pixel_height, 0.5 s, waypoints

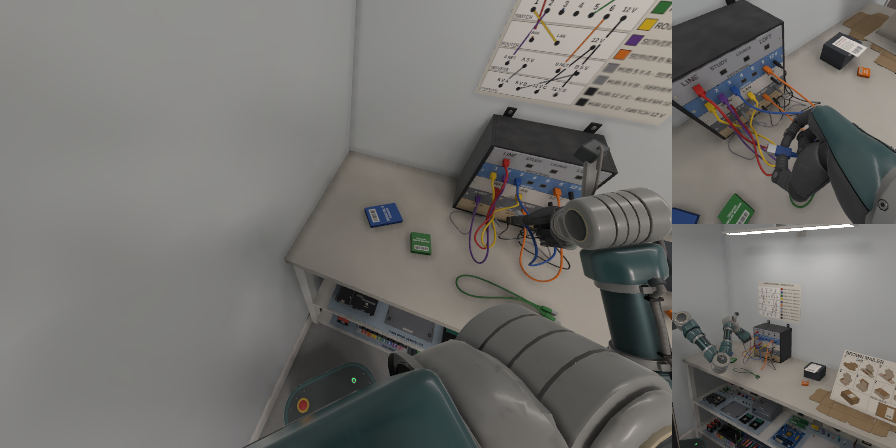R 400 422 303, -27 82 51, 96 24 11, 3, tips 18 34 107, 20 57 109, 7 46 62, -10 43 55, -22 42 50. Base. Camera 633, 0 82 58, 100 0 0

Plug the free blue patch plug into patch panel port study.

R529206219493540481497t501510495i501490494m500500500r500500500l501500500 B500500500
